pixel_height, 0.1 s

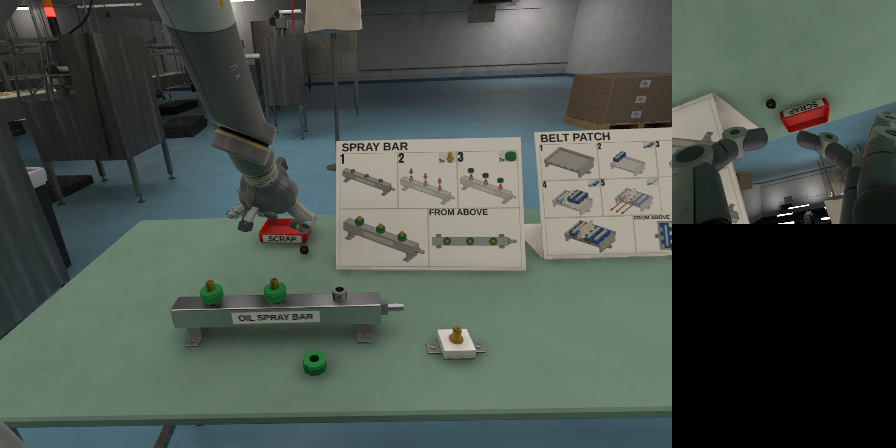R -130 341 756, 7 81 59, -90 -21 39, 34, tips 0 -32 157, 30 120 161, 0 26 160, -30 125 157. Base. Camera 458, -2 42 91, 100 4 0

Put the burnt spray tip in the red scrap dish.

R284221114497496500502t500497503i500505495m500498499
